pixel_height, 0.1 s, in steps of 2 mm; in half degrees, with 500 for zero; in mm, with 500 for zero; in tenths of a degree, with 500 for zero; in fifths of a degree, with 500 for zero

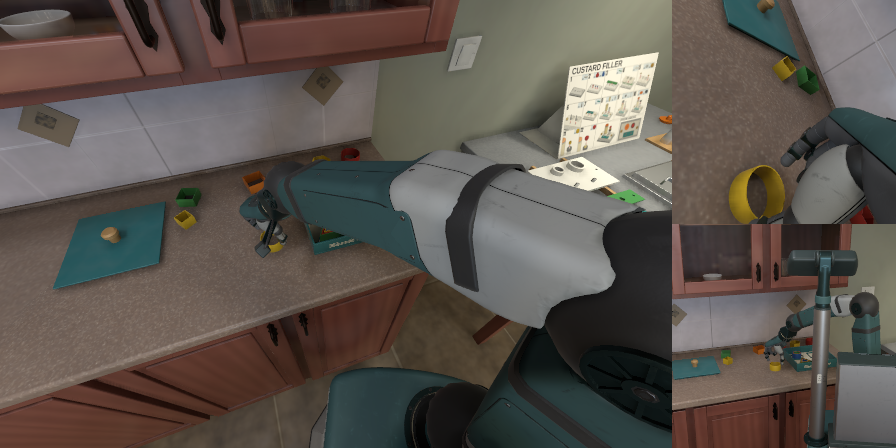R -148 469 373, 9 98 15, -83 0 56, 39, tips 15 9 125, 15 84 126, 6 43 74. Base. Head 6 50. Camera 1426, 0 76 65, 100 0 0

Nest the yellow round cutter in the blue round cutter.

R270236470500500500495t500501500i500499500m500500500 B500500500
